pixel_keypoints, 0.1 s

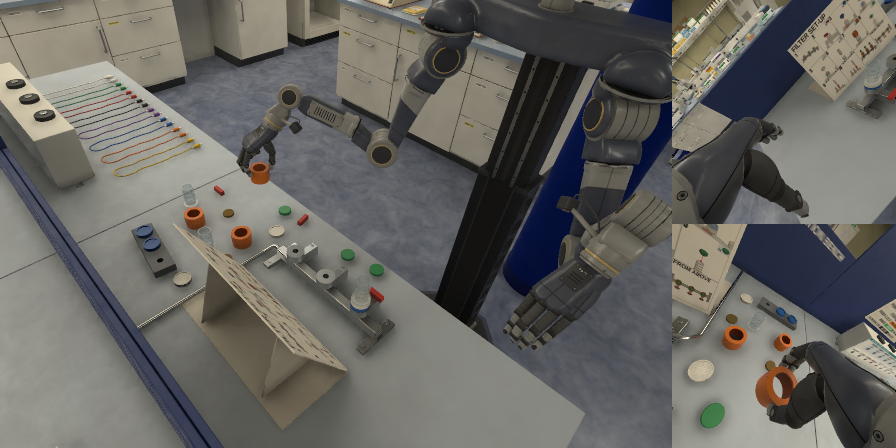R -232 -167 1241, -5 72 69, -89 28 -36, 51, tips 15 13 124, 24 79 125, 7 79 125, -10 42 55, -22 42 50. L 353 167 728, -4 73 68, 88 -30 38, 96, tips 15 12 123, 21 -106 124, 4 -106 125, -13 -107 122, -28 -104 102. Base. Camera 895, 4 -73 -68

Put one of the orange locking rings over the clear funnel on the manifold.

R427368464438416466422425466t501514498i500493499m500491498r500500500l501499501 L725574500 B500500500
